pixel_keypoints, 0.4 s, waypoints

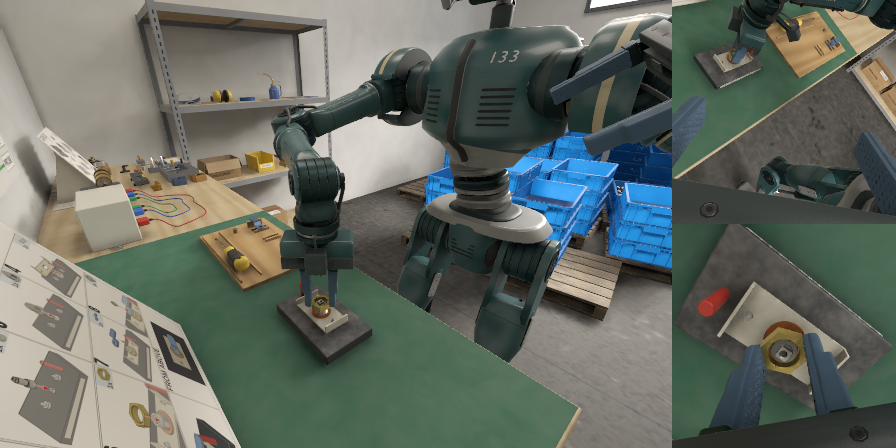R -27 126 518, 2 90 43, 100 0 -4, 29. L 270 -122 335, -73 36 59, 21 -70 69, 110. Base. Camera 388, -3 -91 -42

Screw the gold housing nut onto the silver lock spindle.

R481520499478611499490612502 L883217500 B500500500
